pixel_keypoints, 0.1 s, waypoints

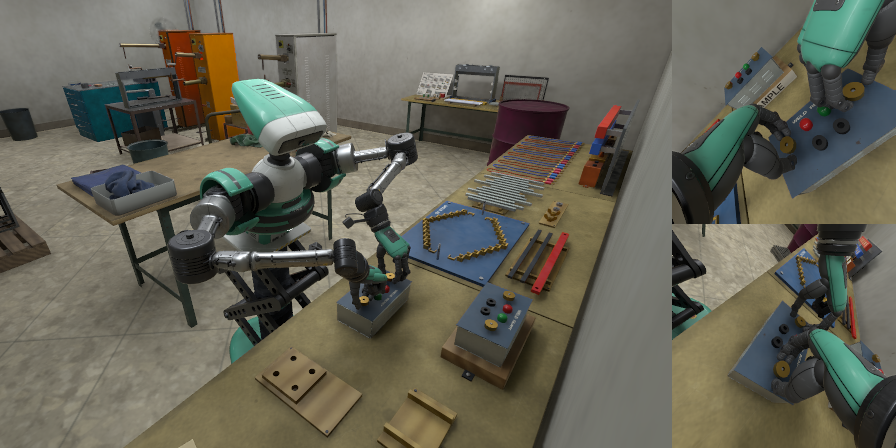R 71 198 964, 0 88 47, 59 -38 71, 31, tips 15 24 124, 24 69 125, 6 71 125, -9 41 62, -22 40 57. L 155 146 1056, 1 88 47, -69 -34 64, 31, tips 15 -24 124, 24 -70 125, 6 -70 125, -10 -40 65, -22 -40 58. Base. Camera 721, -1 -88 -48

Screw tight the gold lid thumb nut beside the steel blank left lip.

R527554501526619501527604503t500504500i500497500m500499501r500499504l501499502 L555522499545573490560577509t500495500i500500500m500501500r500500501l500501501 B500500500
